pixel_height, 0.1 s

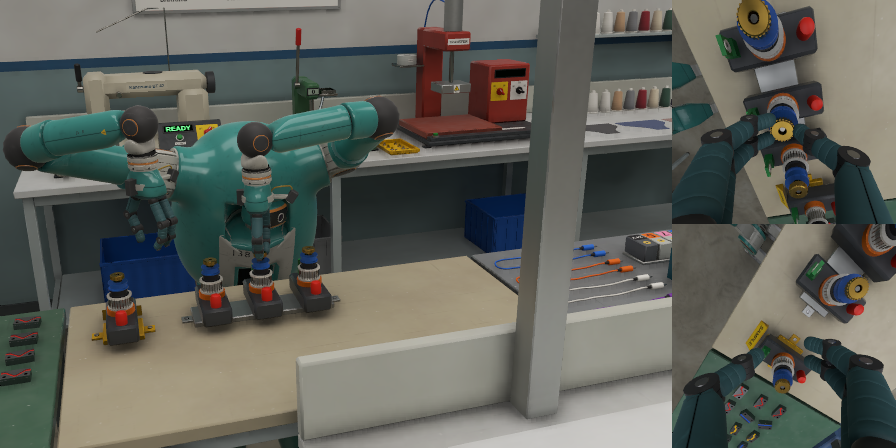R -383 508 1396, 0 100 0, 84 0 -54, 44, tips 0 -31 145, 12 30 146, -12 30 147. L -166 549 1426, 0 100 -1, 2 -1 -100, 18, tips 0 18 145, 12 -17 146, -12 -17 146. Base. Camera 688, 0 33 95, 100 1 0

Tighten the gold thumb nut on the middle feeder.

R150237180500500500501t500500500i500500500m500500500 L258250138500555499485t500485494i500512496m500511496 B500500500
